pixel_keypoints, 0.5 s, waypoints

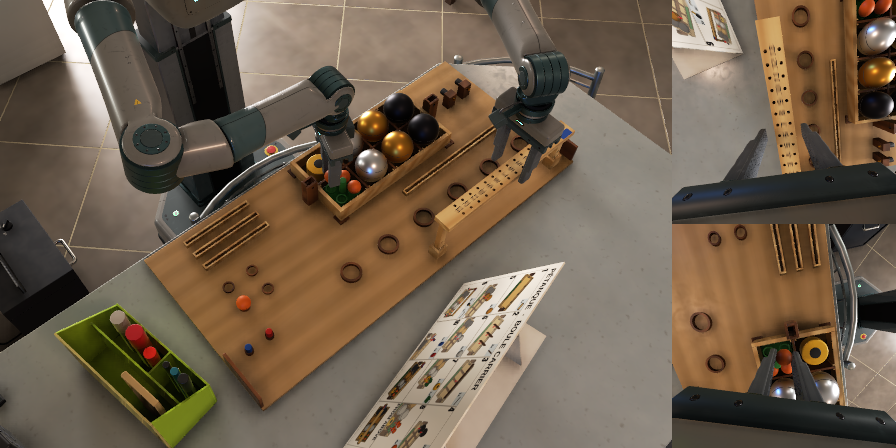R -10 -106 1462, 0 53 85, -35 -80 49, 28. L 355 -119 1387, 0 52 85, -64 -65 40, 62. Base. Camera 2181, 0 -53 -85

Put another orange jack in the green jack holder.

R494377507495435511492423502 L686354500658393500688430500 B500500500
